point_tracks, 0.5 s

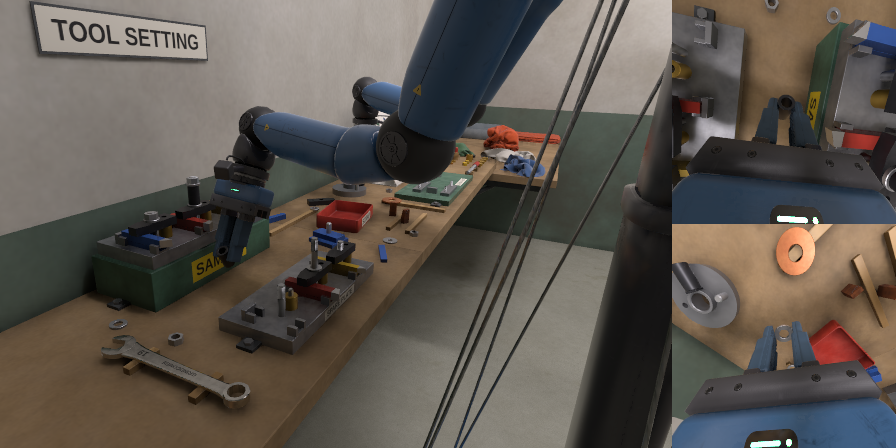R 76 -148 1264, -2 95 33, 55 28 -78, 24. L -187 50 762, -26 97 -1, -88 -23 41, 20. Base. Camera 375, 3 -94 -33
0: (363.5, 128.9, 1.225)
1: (357.1, 169.8, 1.282)
2: (366.3, 172.8, 1.247)
10: (244.9, 184.8, 0.764)
11: (218.1, 248.9, 0.770)
12: (236.1, 254.7, 0.754)
base: (0.000, 0.000, 0.000)

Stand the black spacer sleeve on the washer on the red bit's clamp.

0: (363.6, 128.9, 1.225)
1: (357.7, 170.0, 1.279)
2: (365.7, 172.6, 1.249)
10: (267.5, 217.1, 0.830)
11: (221.5, 264.2, 0.794)
12: (232.1, 269.5, 0.774)
